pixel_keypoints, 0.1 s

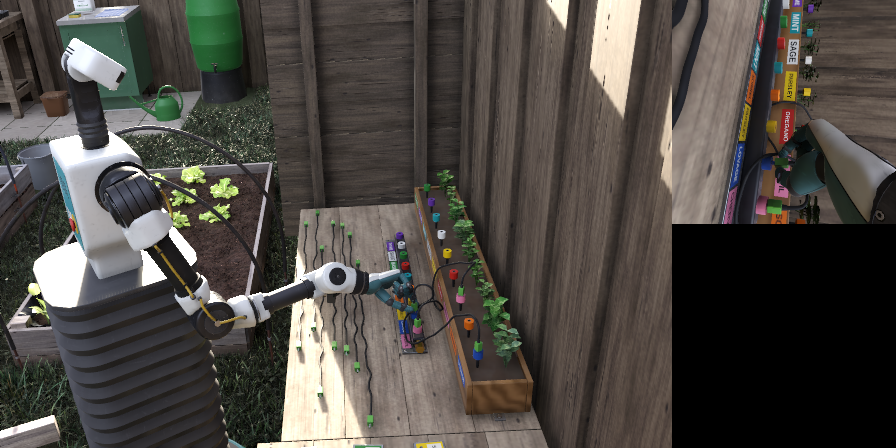R 192 209 1717, 75 66 -8, 56 -56 61, 4, tips 12 35 123, 17 64 126, 6 45 63, -10 43 56, -22 42 51. Base. Camera 1066, -6 -88 -47

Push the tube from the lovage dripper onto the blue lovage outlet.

R540565499571620496578609500t500499500i500500500m500500500r500499500l501499501 B500500500
